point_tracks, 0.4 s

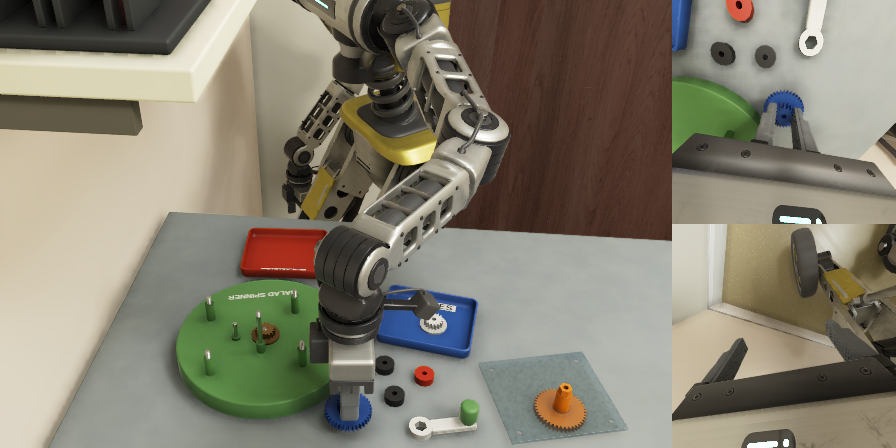R -93 -11 1873, 0 82 58, 45 52 -73, 110. L 16 208 831, 0 82 58, 1 58 -82, 22. Base. Camera 1532, 0 -82 -58
0: (298.9, 180.7, 1.804)
1: (290.1, 206.8, 1.920)
2: (310.5, 231.7, 1.826)
10: (349.6, 324.7, 0.761)
11: (348.7, 413.1, 0.814)
12: (347.7, 385.7, 0.848)
base: (0.000, 0.000, 0.000)

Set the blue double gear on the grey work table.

0: (298.8, 180.7, 1.804)
1: (290.0, 206.8, 1.920)
2: (310.4, 231.8, 1.826)
10: (349.0, 338.2, 0.774)
11: (347.6, 417.3, 0.835)
12: (347.1, 403.8, 0.852)
